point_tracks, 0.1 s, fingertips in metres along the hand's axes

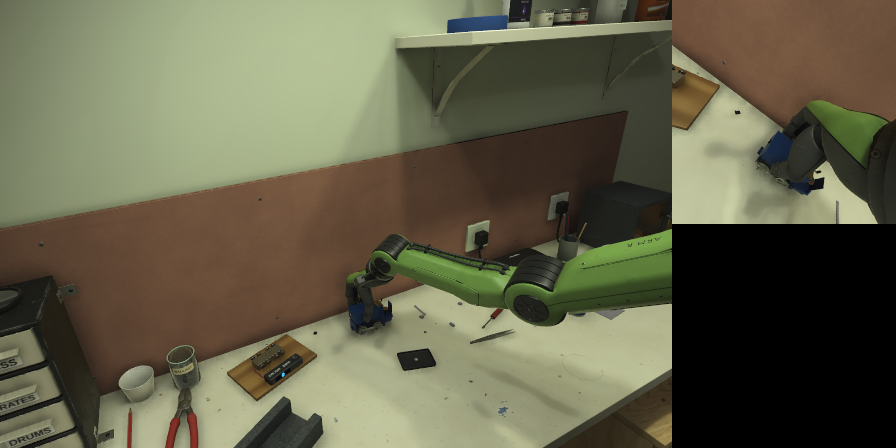R 61 214 989, 5 92 39, -51 -31 80, 33, tips 15 22 125, 20 70 126, 4 69 126, -13 68 122. Camera 652, -6 -91 -40
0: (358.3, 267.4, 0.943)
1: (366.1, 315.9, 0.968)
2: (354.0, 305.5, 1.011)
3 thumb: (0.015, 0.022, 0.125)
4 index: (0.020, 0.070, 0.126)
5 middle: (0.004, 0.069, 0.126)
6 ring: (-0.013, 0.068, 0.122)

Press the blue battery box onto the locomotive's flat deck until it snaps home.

0: (358.1, 268.4, 0.944)
1: (364.2, 315.2, 0.975)
2: (355.6, 307.8, 1.006)
3 thumb: (0.018, 0.063, 0.108)
4 index: (0.020, 0.045, 0.118)
5 middle: (0.005, 0.056, 0.122)
6 ring: (-0.012, 0.062, 0.120)
